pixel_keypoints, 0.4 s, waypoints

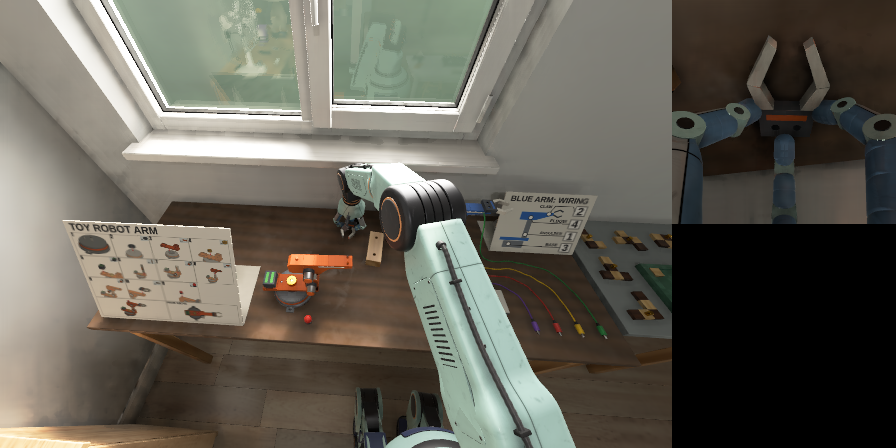R 56 -4 909, 4 51 86, -71 -59 38, 35, tips 0 -28 146, 25 19 146, -14 9 144. Base. Camera 724, 0 -63 -78

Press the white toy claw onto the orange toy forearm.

R512476484516508489509499483t500517493i481482490m512493493 B500500500
